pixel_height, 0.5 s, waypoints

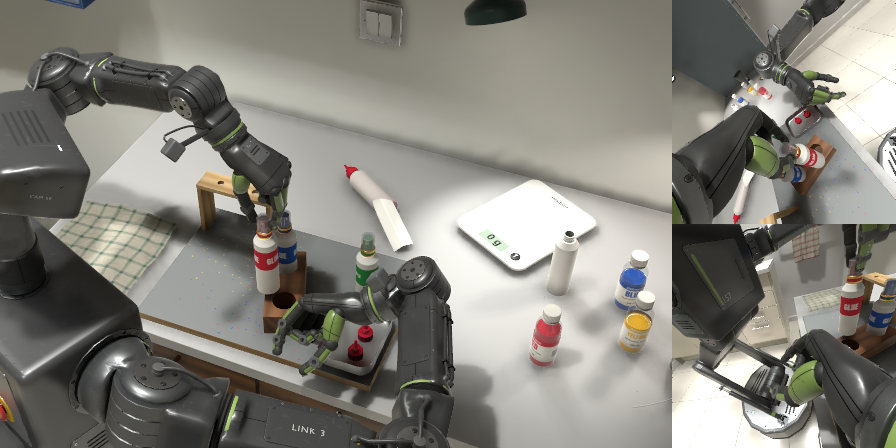R -61 1068 884, -54 63 -56, -74 -5 67, 23, tips 16 20 124, 15 74 126, 6 43 74, -10 40 66, -21 39 59. L -109 961 1070, 2 100 0, -90 2 43, 10, tips 15 -29 124, 15 -61 126, 7 -45 64, -10 -43 57, -22 -41 52. Base. Camera 1187, 0 67 74, 100 0 0

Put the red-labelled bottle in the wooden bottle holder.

R292356120500500500499t500500500m500500500r500499499l500500499 L280230216498499501490t502492498i501507498m500500500r500500500l500499500
